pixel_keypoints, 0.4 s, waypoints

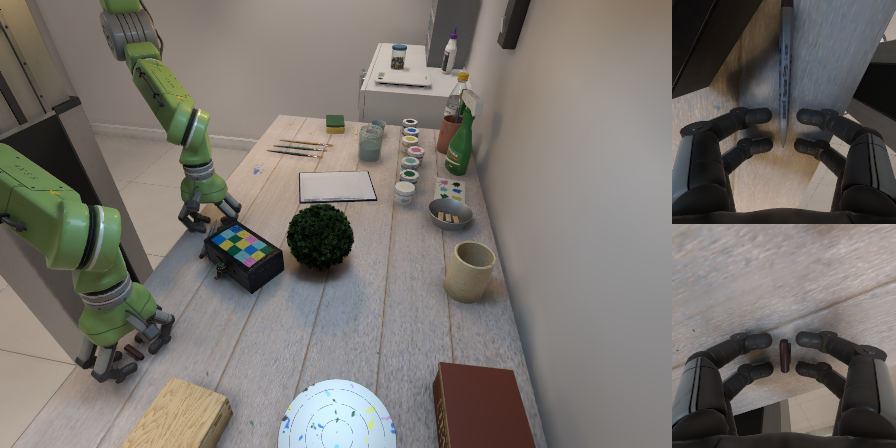R -324 216 574, -8 80 60, -51 48 -71, 22, tips 18 -19 129, 18 20 131, -18 20 130, -18 -20 130. L -287 11 830, -2 78 63, -100 -1 -2, 23, tips 18 20 130, 18 -20 130, -18 -19 130, -18 19 130. Camera 533, 2 -78 -63

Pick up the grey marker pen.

R281626504311685498292708509t500502501i500493500m500493500r500506500 L368443503371506503386506503t500495501i500506500m500506500r500494501
